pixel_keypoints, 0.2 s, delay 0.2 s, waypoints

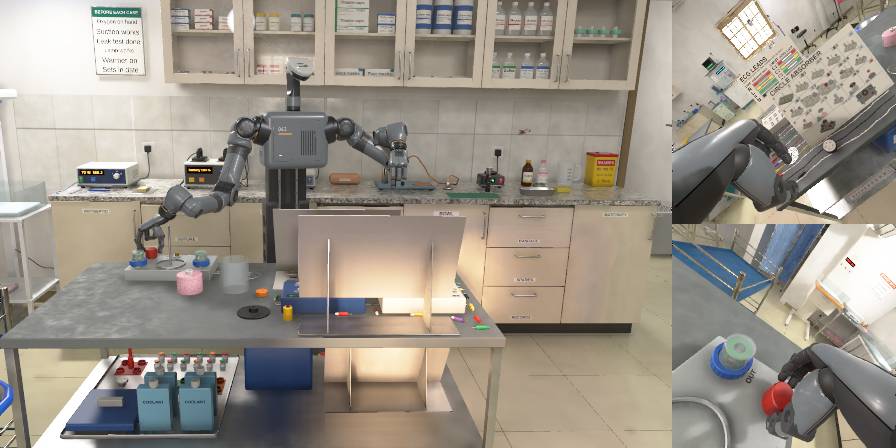R -669 91 2027, -2 97 24, -100 -3 5, 46, tips 16 15 124, 26 77 125, 6 78 125, -13 40 65. L 227 -153 2171, -1 97 23, -1 -23 97, 12, tips 17 -27 123, 25 -66 125, 6 -44 75, -13 -40 67. Base. Camera 656, 2 -97 -24

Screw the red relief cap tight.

R314488500326536507305538494i500500500m500500500r500500501 L558393500557439497558441502t499499500i500500500m500500500r500500499 B500500500
